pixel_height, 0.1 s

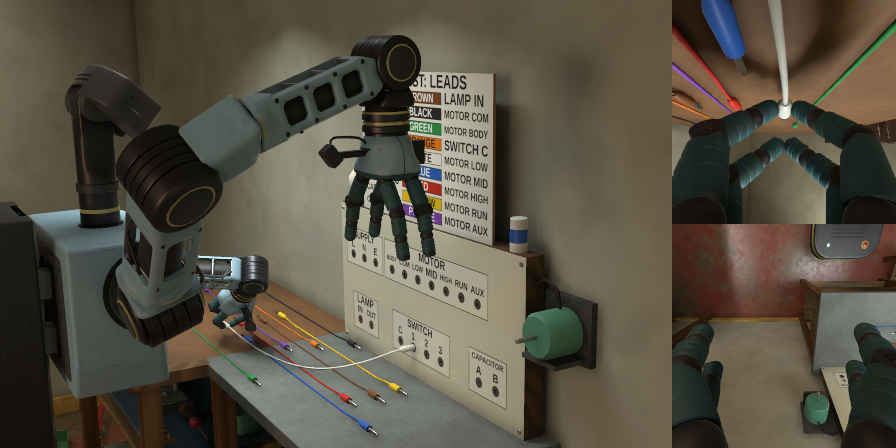R 59 247 1091, 0 100 0, -47 0 88, 112, tips 19 -66 131, 19 66 131, -19 66 131, -19 -66 131. L -284 640 2016, -40 65 65, -85 0 -52, 8, tips 18 13 130, 19 -12 130, -19 -7 129, -19 8 129. Base. Camera 691, -1 20 98, 100 3 0

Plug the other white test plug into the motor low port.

R387237444m500500500 L225311063500500500492t500497500i500504499m500500500r500500500 B500500500
